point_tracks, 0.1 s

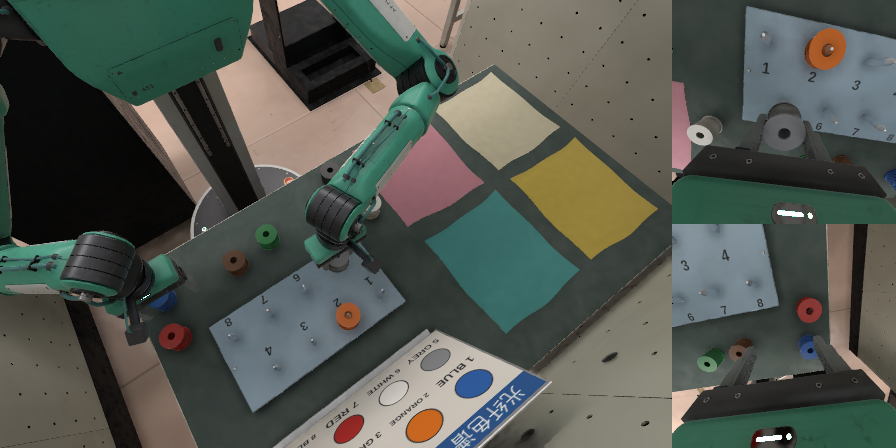R -315 143 662, 3 42 91, -83 51 -22, 85. L 1 70 743, 2 42 91, -83 52 -22, 51. Base. Camera 1610, -2 -42 -91
0: (134.5, 281.2, 0.554)
1: (194.4, 283.2, 0.674)
2: (142.9, 314.2, 0.651)
10: (334.2, 233.8, 0.635)
11: (321.7, 264.9, 0.736)
12: (349.1, 247.0, 0.751)
base: (0.000, 0.000, 0.000)

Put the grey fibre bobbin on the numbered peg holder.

0: (134.6, 281.3, 0.554)
1: (194.4, 283.3, 0.674)
2: (143.0, 314.3, 0.651)
10: (334.1, 238.1, 0.653)
11: (322.8, 267.5, 0.755)
12: (348.0, 250.9, 0.770)
